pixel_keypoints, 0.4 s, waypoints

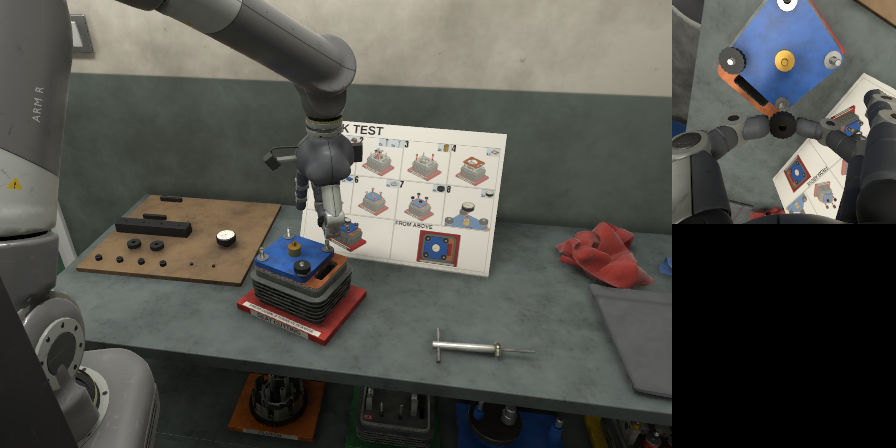R -18 1 877, 0 86 52, -23 -50 83, 24, tips 0 -27 157, 30 98 176, 0 21 160, -30 98 175. Base. Camera 622, 0 -86 -52

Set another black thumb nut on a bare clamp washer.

R489426512492519519489507505t500504499i500501499m500493497r500500500 B500500500
